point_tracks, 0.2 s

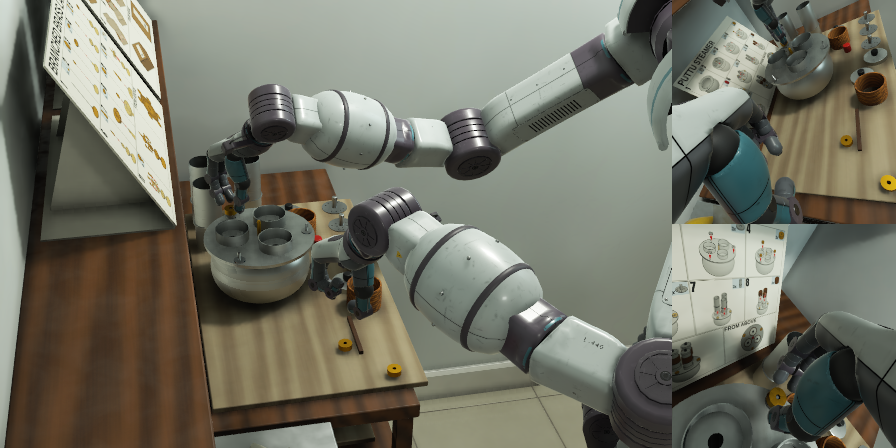R -207 -49 2014, 0 86 51, -64 -40 66, 27, tips 21 34 153, 34 81 154, 9 82 155. L 8 133 1645, -1 85 52, 66 39 -64, 18, tips 24 -32 133, 25 -85 135, 9 -55 93. Base. Camera 1174, 1 -85 -52
0: (227.4, 144.1, 1.952)
1: (237.5, 202.9, 1.998)
2: (223.9, 193.8, 2.029)
3: (0.021, 0.034, 0.153)
4: (0.034, 0.081, 0.154)
5: (0.009, 0.082, 0.155)
10: (341.0, 242.4, 1.582)
11: (348.0, 310.1, 1.633)
12: (332.6, 299.7, 1.657)
13: (0.024, -0.032, 0.133)
14: (0.025, -0.085, 0.135)
15: (0.009, -0.055, 0.093)
base: (0.000, 0.000, 0.000)

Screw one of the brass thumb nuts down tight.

0: (227.8, 144.3, 1.953)
1: (239.3, 201.1, 2.006)
2: (223.0, 195.8, 2.024)
3: (0.021, 0.038, 0.153)
4: (0.034, 0.077, 0.154)
5: (0.009, 0.077, 0.155)
10: (341.0, 242.5, 1.582)
11: (348.1, 310.2, 1.632)
12: (332.4, 299.7, 1.657)
13: (0.024, -0.032, 0.134)
14: (0.025, -0.086, 0.135)
